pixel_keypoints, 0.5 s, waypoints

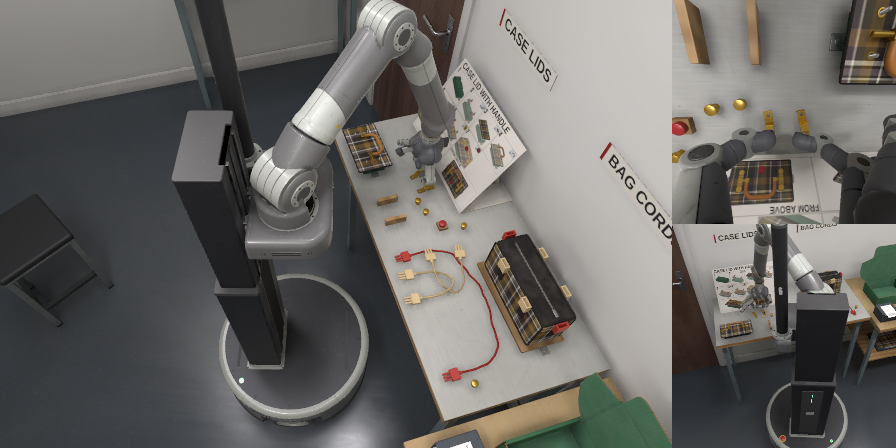R 276 -170 1623, -2 50 87, -24 -84 48, 19, tips 0 -22 158, 30 124 157, 0 20 160, -30 125 157. Base. Camera 2164, -1 -54 -84

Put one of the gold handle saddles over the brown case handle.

R597401506594442505587425507t500500500i500499501m500500500r500500500 B500500500
